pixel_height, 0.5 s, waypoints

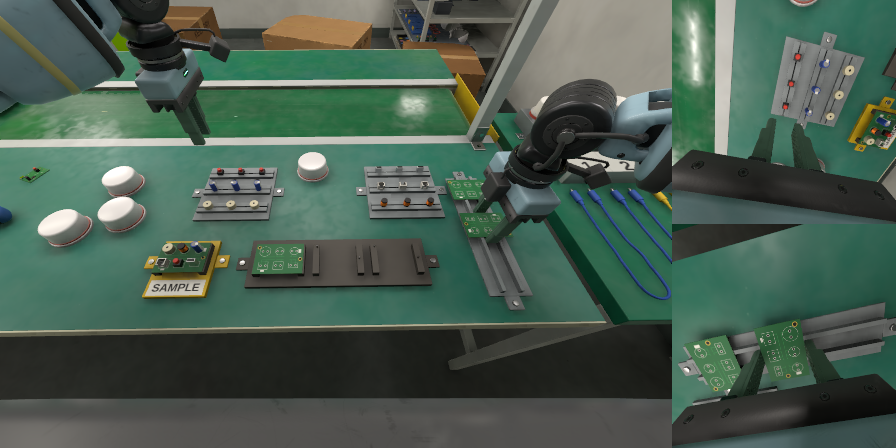R 283 377 274, 1 100 0, 2 0 -100, 56. L -258 284 417, 0 100 0, 1 0 -100, 23. Base. Head 0 54. Camera 399, 0 81 58, 100 0 0

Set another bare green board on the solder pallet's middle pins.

R477212063499452500495 L199132115 B500500500
